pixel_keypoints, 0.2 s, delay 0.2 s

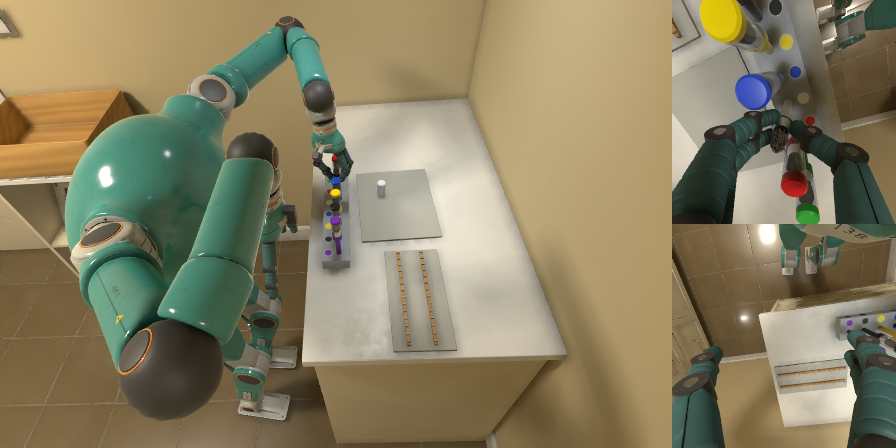R -103 61 748, 7 66 75, 10 -75 65, 126, tips 0 -75 146, 12 74 147, -12 74 147. L -2 -131 1095, 17 70 70, -90 -18 39, 9, tips 0 13 144, 12 -12 147, -12 -14 146. Base. Camera 1670, -7 -66 -75

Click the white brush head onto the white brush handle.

R432482499 L490376508496431506502432509t500485494i500516493m500515494 B500500500
